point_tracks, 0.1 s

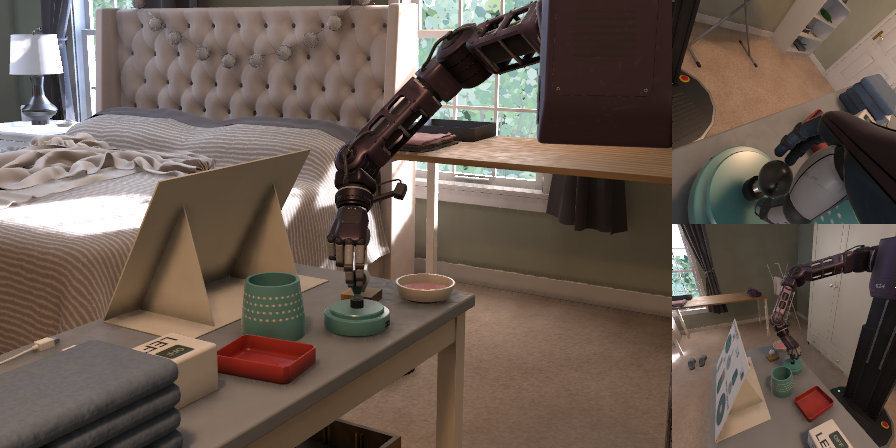R 36 88 1526, 1 97 23, -17 23 -96, 41, tips 13 12 105, 20 66 106, 5 66 105, -8 34 54, -18 33 49. Base. Camera 516, -1 -98 -22
0: (355.7, 205.5, 1.498)
1: (358.7, 270.3, 1.555)
2: (353.5, 280.5, 1.496)
3: (0.013, 0.012, 0.105)
4: (0.020, 0.066, 0.106)
5: (0.005, 0.066, 0.105)
6: (-0.008, 0.034, 0.054)
7: (-0.018, 0.033, 0.049)
base: (0.000, 0.000, 0.000)

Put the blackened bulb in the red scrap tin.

0: (355.5, 205.3, 1.498)
1: (366.9, 271.1, 1.548)
2: (345.0, 279.4, 1.501)
4: (0.020, 0.067, 0.106)
6: (-0.008, 0.034, 0.055)
